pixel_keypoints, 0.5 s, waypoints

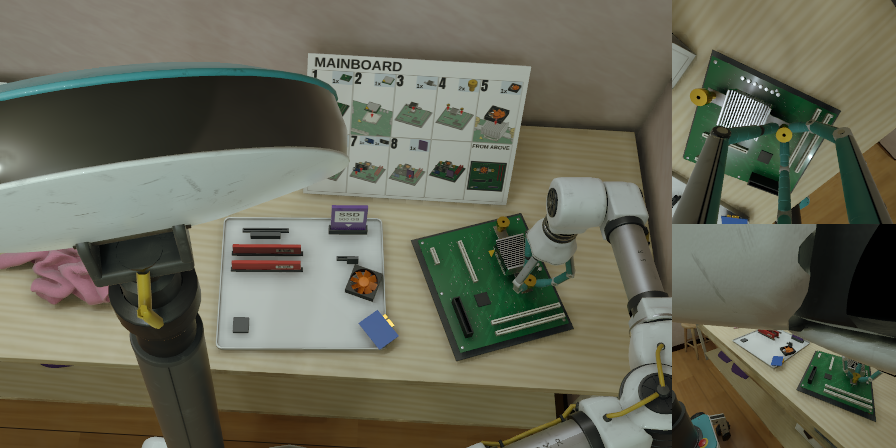R 365 106 1557, -3 48 88, 19 86 -47, 18, tips 0 -15 199, 13 7 199, -14 9 199. Base. Camera 1472, 3 -48 -88

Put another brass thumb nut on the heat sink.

R707540500696581496686588504t500512496i477496492m515490494 B500500500
